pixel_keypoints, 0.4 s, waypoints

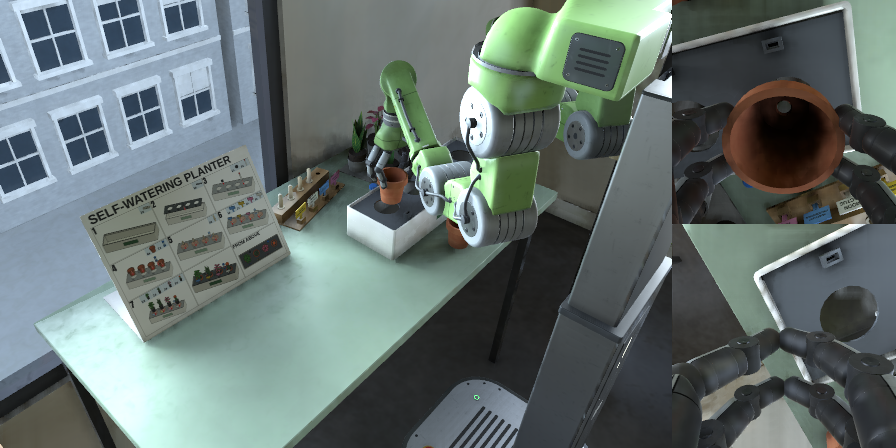R 444 -310 1619, 0 79 61, -92 25 -31, 0, tips 19 -9 145, 18 4 146, -18 6 146, -18 -7 146. L 141 -121 1393, 1 80 60, -85 33 -42, 61, tips 19 38 146, 18 -39 146, -18 -39 146, -18 38 146. Base. Camera 1744, 0 -79 -61

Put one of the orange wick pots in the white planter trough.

R657282499655338500646341498t500502499i500497499m500496498r500503498 L555369510543437513564425508t499470491i500543484m500544484r500458485 B500500500
